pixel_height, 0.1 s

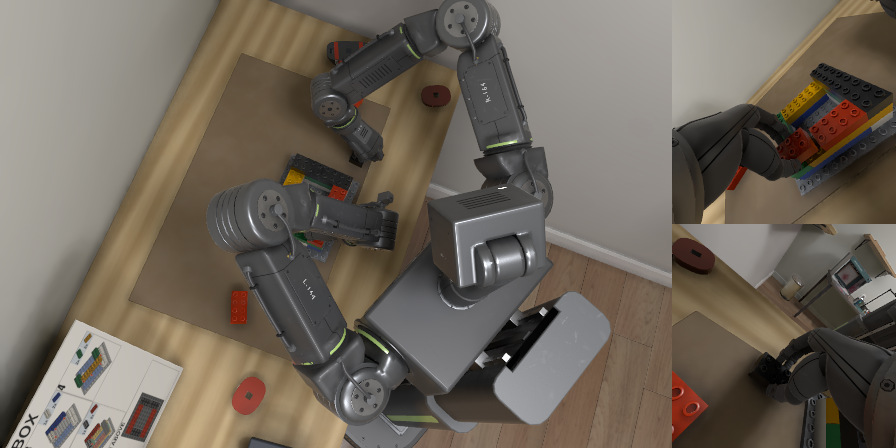R 189 1317 547, 0 100 0, 89 0 -46, 27, tips 13 18 105, 20 57 105, 6 57 105, -8 34 49, -18 33 44. L 94 1258 353, 0 100 0, 92 0 -40, 27, tips 13 -19 104, 20 -58 105, 5 -58 105, -9 -36 47, -18 -35 43. Base. Camera 1346, 9 96 27, 100 -10 0

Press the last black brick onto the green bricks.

R362149029500500500486t502516496i499492498m500492497r500501499l500501499 L321226078500500500485t501485497i499508498m499508497r500500500l500500500 B500500500
